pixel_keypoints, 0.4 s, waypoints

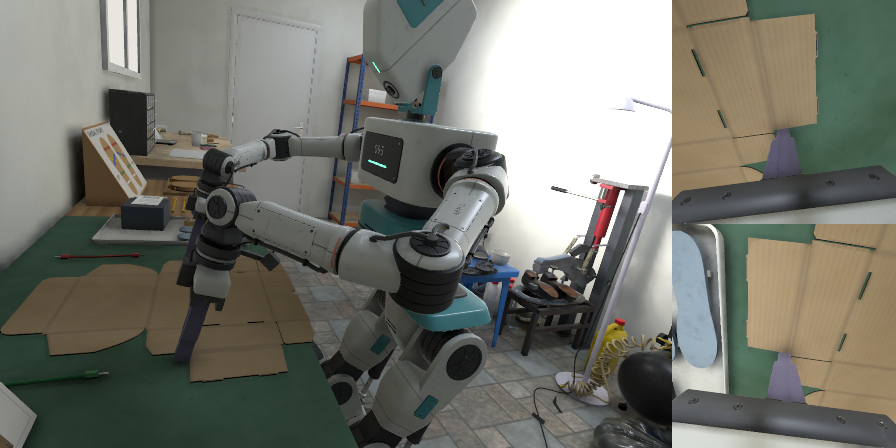R -388 82 1025, -35 92 19, 31 31 -90, 0. L -251 211 636, -36 92 18, 32 30 -90, 0. Base. Camera 422, 12 -95 -27

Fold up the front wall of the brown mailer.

R366461472355519491356532456 L401556528381657527381645534 B500500500
